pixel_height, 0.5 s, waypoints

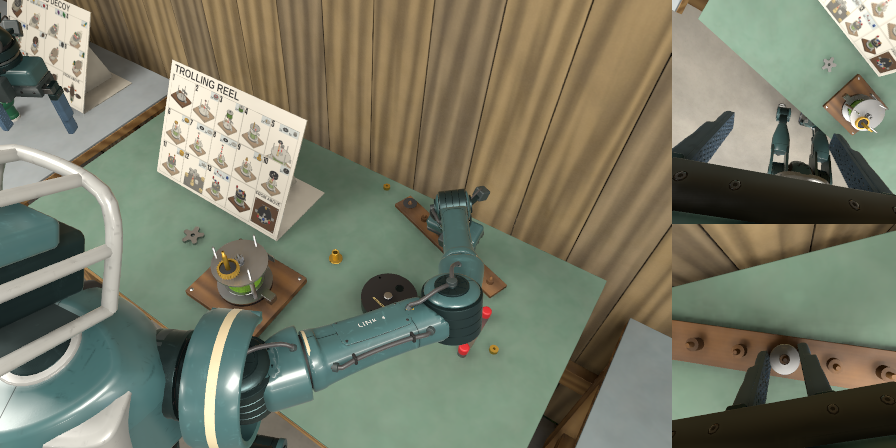R 243 961 740, 20 94 28, 81 -1 -58, 33. L -536 575 724, 0 100 -1, 99 0 -11, 110. Base. Camera 990, -2 77 64, 100 3 0

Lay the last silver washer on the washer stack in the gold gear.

R441233079500500500490 L037122415501500500500 B501500500
